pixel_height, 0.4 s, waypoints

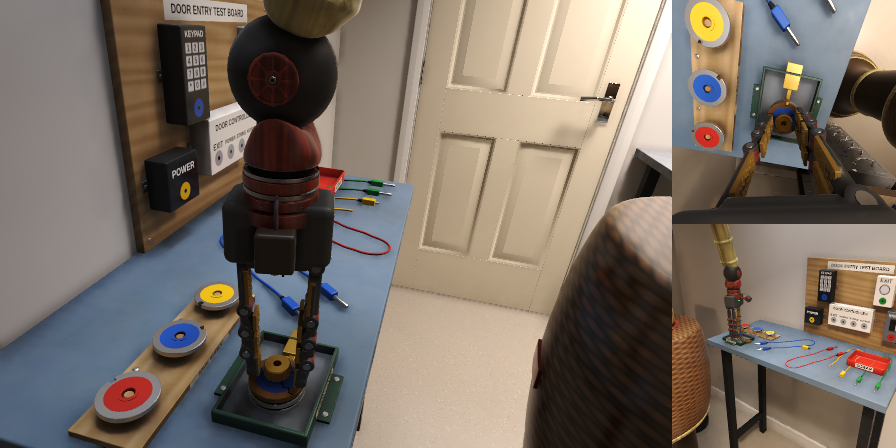R -38 316 342, 0 100 0, 100 0 1, 36. Camera 372, 3 43 90, 100 -7 0

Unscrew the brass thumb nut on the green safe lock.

R278355054500604500500
